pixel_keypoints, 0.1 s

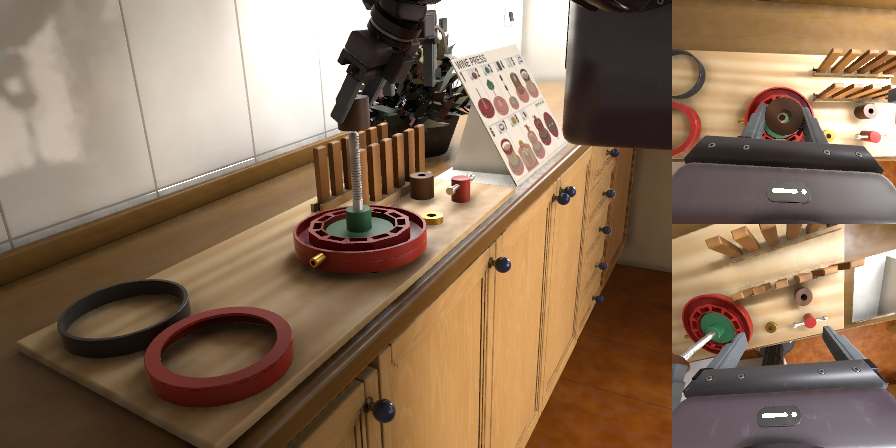R 132 -250 978, 8 93 35, 69 -30 66, 110. L 23 -168 803, -38 67 63, 62 -32 71, 47. Base. Camera 360, -7 -93 -35

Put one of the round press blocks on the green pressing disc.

R570183501550297501593283501 L551226505526328500503339509 B500500500
